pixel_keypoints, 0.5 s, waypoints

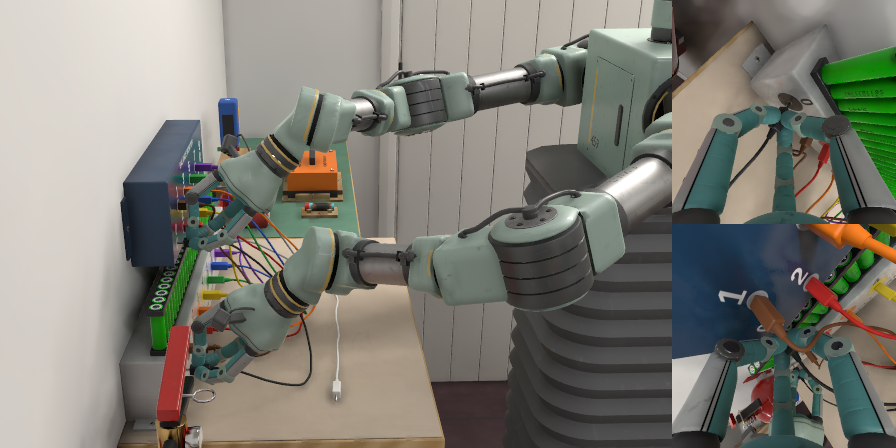R -199 17 1136, -72 68 17, 69 64 34, 3, tips 0 -5 142, 11 4 145, -11 4 145. L -180 187 1079, -72 60 35, -68 -71 -18, 4, tips 0 5 143, 11 -6 145, -11 -6 145. Base. Camera 635, 0 -93 -37

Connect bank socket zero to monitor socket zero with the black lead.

R412431502349511503358523501t500507496i480492488m519492488 L421631499354698500365713499t500498499i478506487m521504488 B500500500
